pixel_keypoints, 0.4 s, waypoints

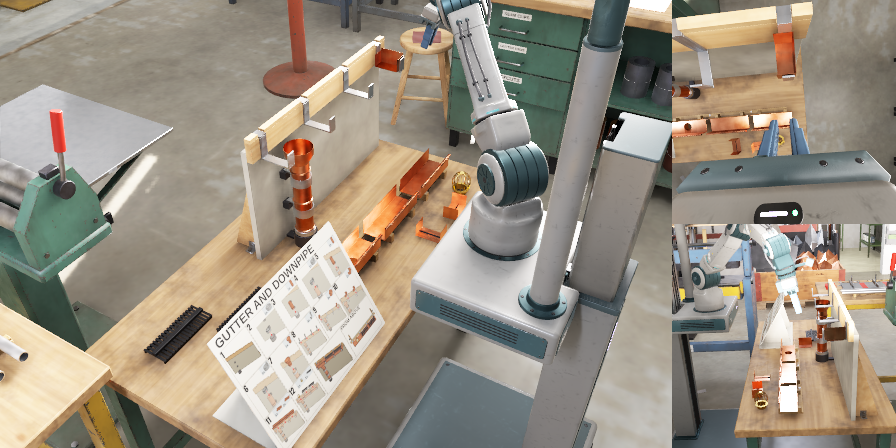R 255 -508 1824, -20 65 73, 53 -55 64, 15. Base. Camera 1211, -4 -77 -64

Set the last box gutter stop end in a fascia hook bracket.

R603170500587231500592224500 B415500500
